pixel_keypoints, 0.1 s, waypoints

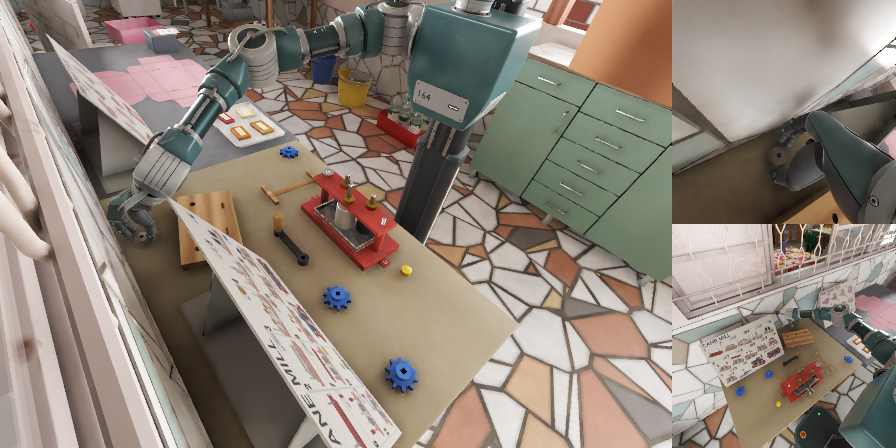R -437 21 716, -12 70 70, -95 -29 13, 38, tips 15 20 124, 24 73 125, 6 73 125, -10 41 66, -22 39 59. Base. Camera 592, 11 -70 -71

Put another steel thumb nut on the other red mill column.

R286455507314519508297512505t500507500i500488500m500491500r500500499l500500500 B499499500
